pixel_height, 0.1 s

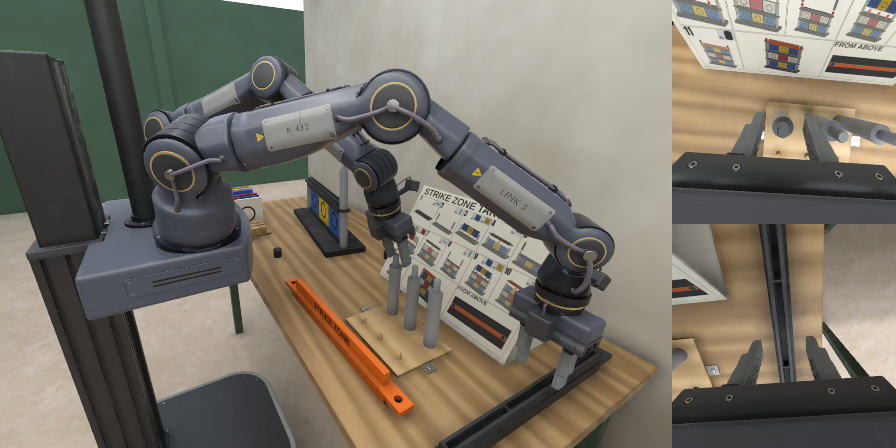R 333 407 415, 0 100 0, 47 0 -88, 50. L 145 340 685, 30 94 16, 48 0 -88, 46. Base. Camera 502, 0 35 94, 100 0 0

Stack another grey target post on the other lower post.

R539366095 L396270123500500500500 B500500500
